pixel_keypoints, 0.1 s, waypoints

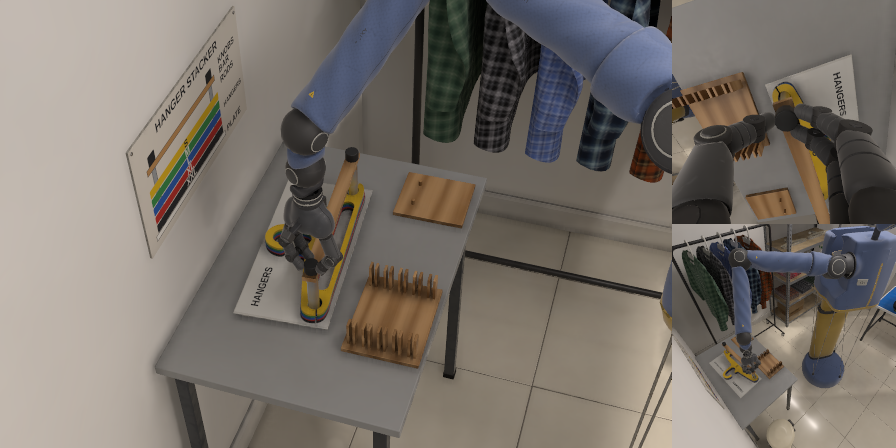R -49 79 2127, 3 71 71, -81 -40 44, 21, tips 0 -22 176, 15 22 178, -15 20 178. Base. Camera 2504, -3 -71 -71

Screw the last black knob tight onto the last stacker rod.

R474494500481559502471551498t500501499i500499500m500500499 B500500500
